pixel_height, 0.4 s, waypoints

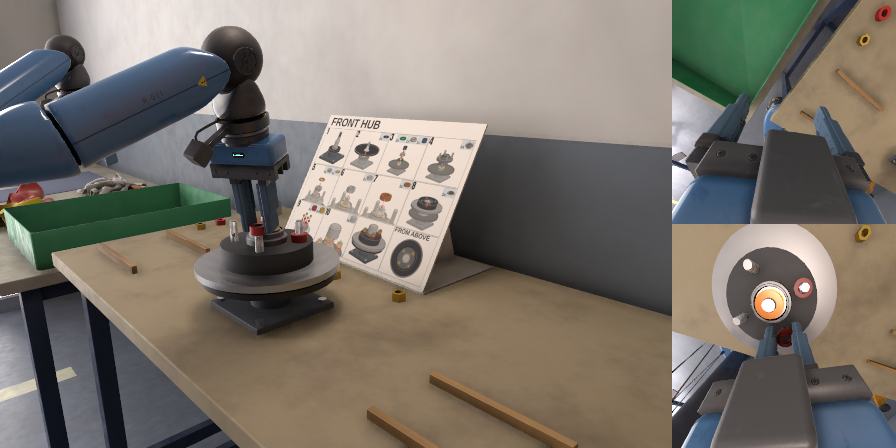R -112 190 717, 7 98 20, 94 0 -34, 24. L -545 156 1172, 6 99 14, 91 0 -41, 94. Base. Camera 341, -1 26 96, 100 2 0

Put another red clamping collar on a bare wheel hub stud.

R260228141500500500476 L093157186 B500500500
